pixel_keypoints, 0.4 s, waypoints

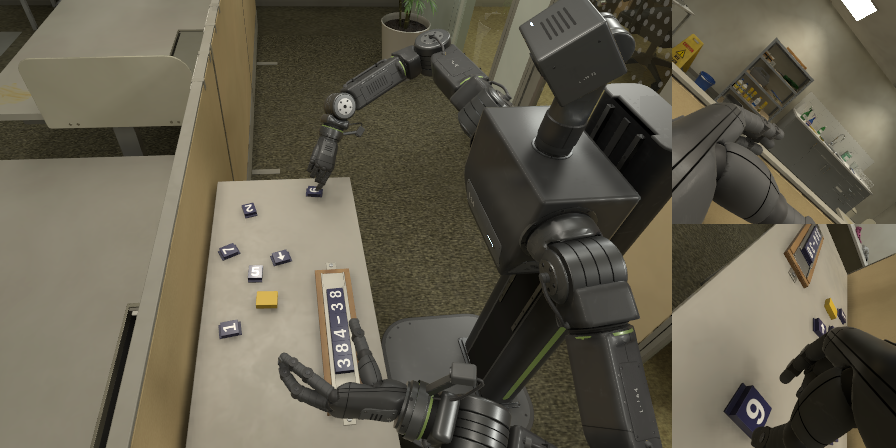R -46 -117 1181, -36 63 69, -4 72 -69, 28, tips 13 11 104, 13 67 105, 5 37 63, -8 34 56, -18 33 50. L -17 146 535, -54 -65 54, 84 -34 43, 81, tips 13 10 103, 18 -89 104, 3 -89 105, -11 -90 102, -24 -88 86. Base. Camera 829, 4 -68 -73

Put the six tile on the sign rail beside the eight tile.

R495395516480433517479454513t500500500m500500500r500500500l500500501 L543809500518649500449706500 B500500500
